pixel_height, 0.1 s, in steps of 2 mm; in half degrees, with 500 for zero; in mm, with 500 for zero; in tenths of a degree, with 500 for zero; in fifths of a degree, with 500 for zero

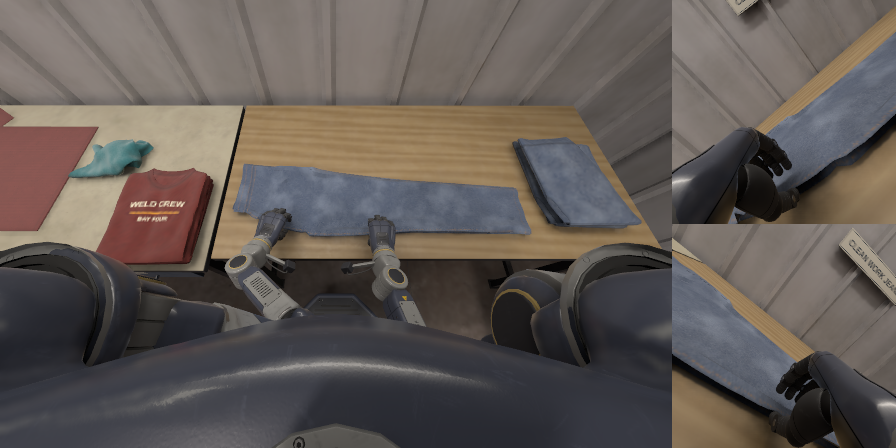R 118 685 280, 1 90 44, 2 -44 90, 24, tips 15 28 124, 21 66 125, 4 66 125, -13 66 122, -28 68 110. L -166 685 302, 11 90 43, -22 44 -87, 24, tips 15 -27 125, 21 -66 125, 4 -66 125, -12 -66 121, -28 -68 109. Base. Head 0 66. Camera 1537, 0 91 41, 100 0 0

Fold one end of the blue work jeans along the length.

R371233428499500501526t500486500i500514500m500514500r500514500l500514500 L284228429500500500525t500514500i500486500m500486500r500488500l500486500 B500500500
